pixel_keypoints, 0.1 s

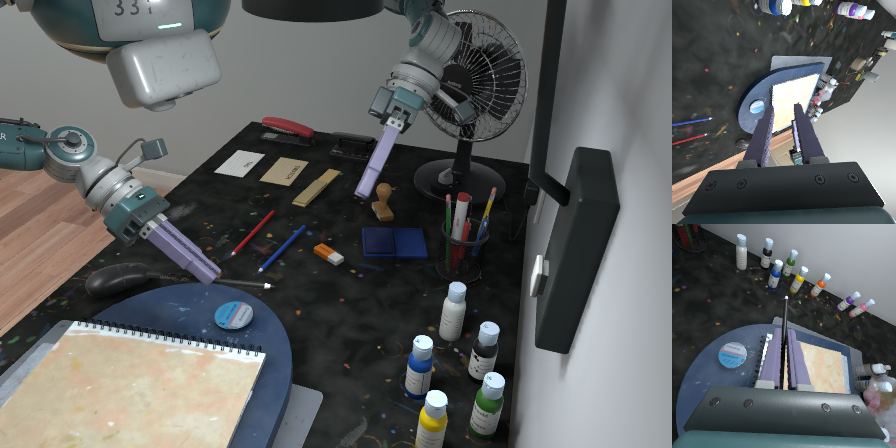R -168 64 719, 74 67 12, -13 31 -94, 7. L 39 -49 757, -43 90 -2, 3 0 -100, 28. Camera 642, 1 -83 -56

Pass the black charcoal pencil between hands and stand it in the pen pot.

R306482482385560495381570500 L544350508508462497504466496
